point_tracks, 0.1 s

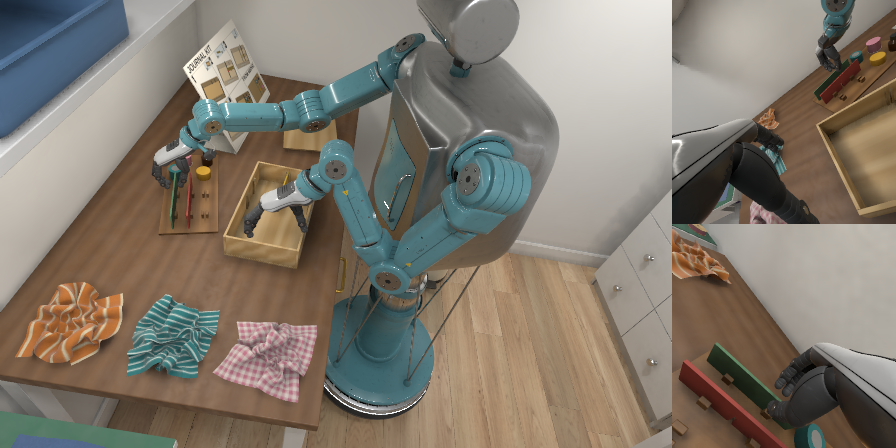R -439 -110 1142, -14 71 70, -97 4 -23, 18, tips 15 31 124, 21 64 125, 4 63 125. L -128 10 929, -13 70 70, 98 -2 20, 96, tips 15 12 123, 21 -106 124, 4 -106 125. Base. Camera 853, 14 -70 -70
0: (166.7, 145.4, 1.059)
1: (180.2, 182.2, 1.147)
2: (165.4, 182.4, 1.138)
3: (0.015, 0.031, 0.124)
4: (0.021, 0.064, 0.125)
5: (0.004, 0.063, 0.125)
10: (278.5, 185.7, 0.845)
11: (302.9, 227.0, 0.940)
12: (249.8, 227.9, 0.918)
13: (0.015, 0.012, 0.123)
14: (0.021, -0.106, 0.124)
15: (0.004, -0.106, 0.125)
base: (0.000, 0.000, 0.000)

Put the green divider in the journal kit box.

0: (167.0, 147.3, 1.063)
1: (180.4, 183.8, 1.151)
2: (165.6, 184.1, 1.142)
3: (0.015, 0.030, 0.124)
4: (0.021, 0.063, 0.125)
